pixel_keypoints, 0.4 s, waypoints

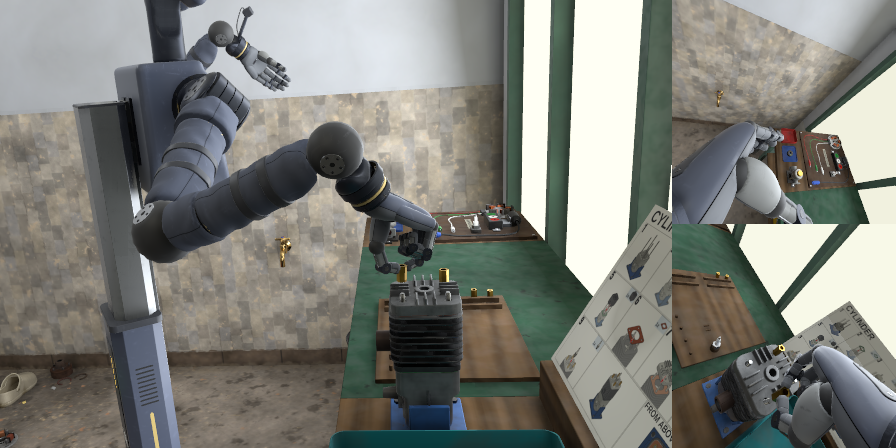R 99 73 865, 7 97 25, 89 -18 42, 2, tips 17 34 106, 19 57 109, 6 45 62, -10 42 56, -22 42 51. L -156 -453 1813, 85 52 -4, -1 -6 -100, 96, tips 15 12 123, 21 -106 124, 4 -106 125, -13 -107 122, -28 -104 102. Base. Camera 576, -7 -96 -26

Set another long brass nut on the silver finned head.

R564466500561588502571583500t500508497i501491495m500499501r500500501l500500500 L415247500 B500500500
